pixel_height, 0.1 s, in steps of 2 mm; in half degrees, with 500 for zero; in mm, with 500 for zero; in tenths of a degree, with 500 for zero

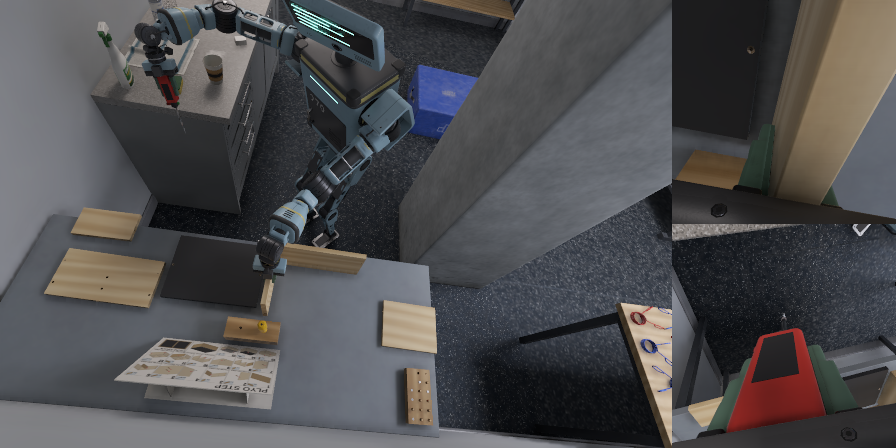R -531 981 1096, 17 94 -30, 98 -17 5, 42. L -68 1184 399, -1 98 -17, 100 0 -9, 18. Base. Camera 2058, 13 87 48, 99 -15 0

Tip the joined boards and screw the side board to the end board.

R176103530489497495490 L269278437500499500482 B500500500
